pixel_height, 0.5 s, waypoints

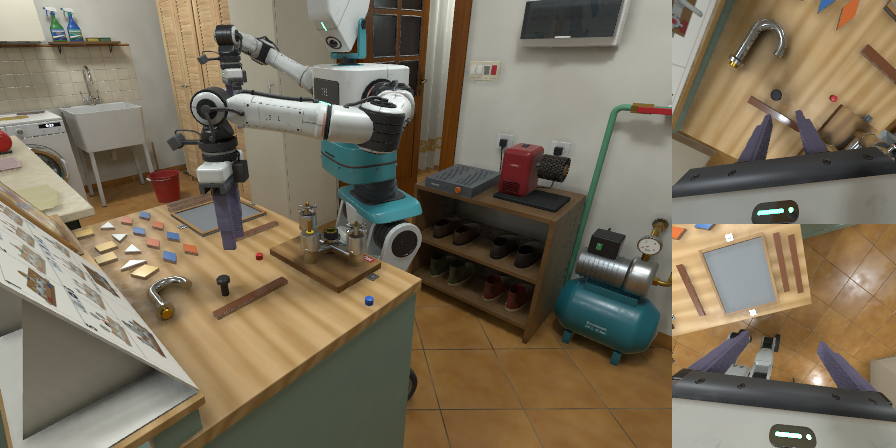R -338 222 1311, 0 100 0, -39 0 92, 128. L -216 349 692, 1 100 1, 5 -1 100, 44. Base. Camera 481, -1 42 91, 100 2 0

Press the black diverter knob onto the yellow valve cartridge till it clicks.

R236120260500500500500 L219265072499489501500 B500500500
